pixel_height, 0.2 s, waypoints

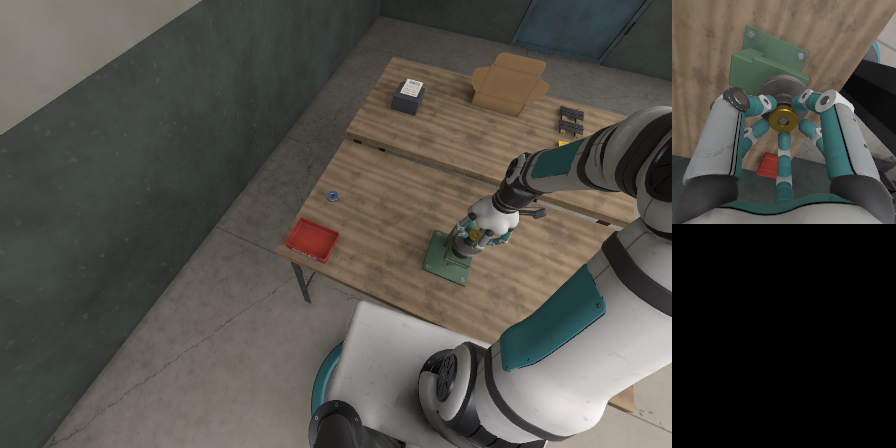R 382 678 355, 0 100 0, -85 0 -53, 40, tips 0 -28 146, 26 -9 146, 16 22 146, -16 22 146, -26 -9 146. Camera 924, 0 87 50, 100 0 0

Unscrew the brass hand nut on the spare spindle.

R475233246500553500509t500496500i504499500m503504501r498503500l496499500
